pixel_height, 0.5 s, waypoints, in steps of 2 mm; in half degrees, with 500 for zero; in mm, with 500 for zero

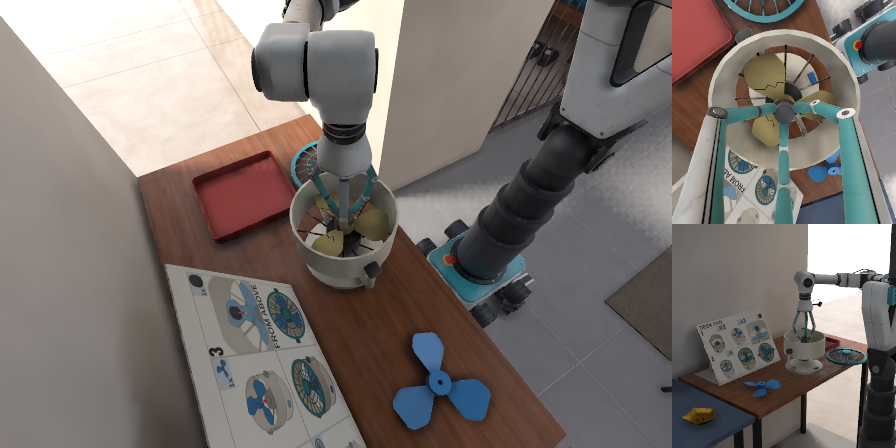R 8 494 339, 0 100 0, 86 0 -52, 26, tips 0 -19 199, 17 11 199, -17 9 199. Camera 1414, -1 84 54, 100 2 0

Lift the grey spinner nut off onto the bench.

R343212460499363500485t500511497i484489494m516492494
